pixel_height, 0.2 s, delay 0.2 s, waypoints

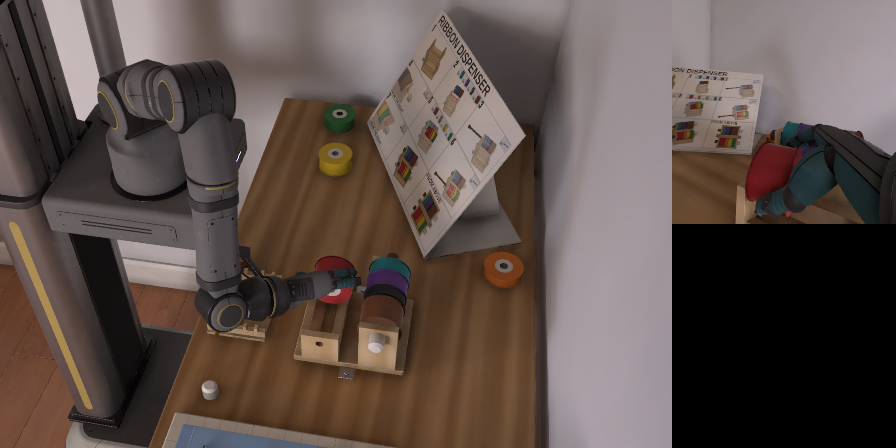R -7 957 843, 35 64 68, 93 -34 -16, 62, tips 11 3 105, 18 77 105, 4 78 105. Base. Camera 1024, 0 70 71, 100 0 0

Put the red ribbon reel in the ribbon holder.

R330287042500500500486t505544489i500467495m501484498 B500501500
